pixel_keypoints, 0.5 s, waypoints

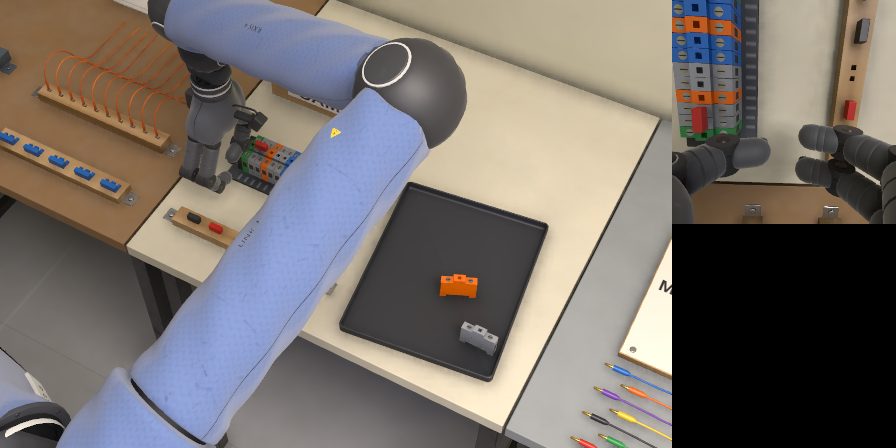R -176 -88 1676, 3 62 79, -50 69 -52, 21, tips 0 -23 158, 15 21 160, -15 21 160. Base. Camera 2181, -2 -60 -80

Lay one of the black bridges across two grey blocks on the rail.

R345402492364461494348491492t500500500i500500500m500500500 B500500500
